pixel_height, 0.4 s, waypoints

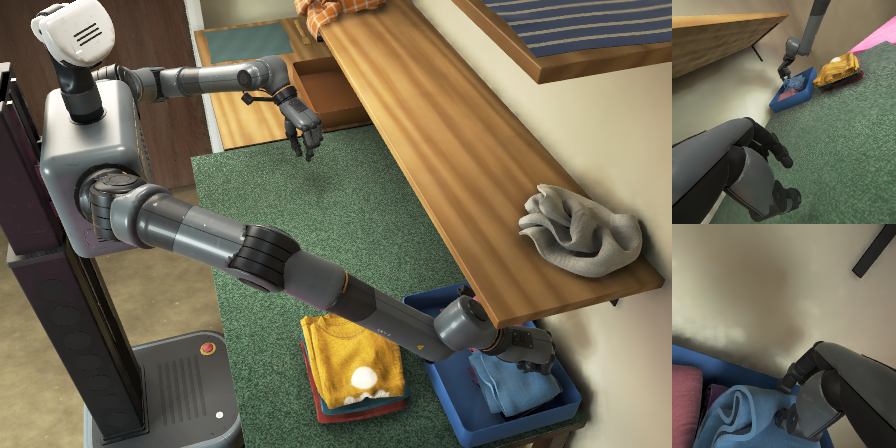R 355 989 674, 27 96 9, 96 -26 -9, 0, tips 10 33 123, 24 53 124, 6 44 65, -13 42 58. L -94 930 1268, 10 97 -21, -73 21 65, 13, tips 17 -26 124, 25 -67 125, 6 -44 75, -13 -40 67. Base. Camera 1070, -1 68 73, 100 2 0

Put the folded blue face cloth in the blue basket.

R535360082500500500523t508487501i502521501m500500510r500498508 L304152139500500500501t500500500i500500500m500500500r500500500 B500500500
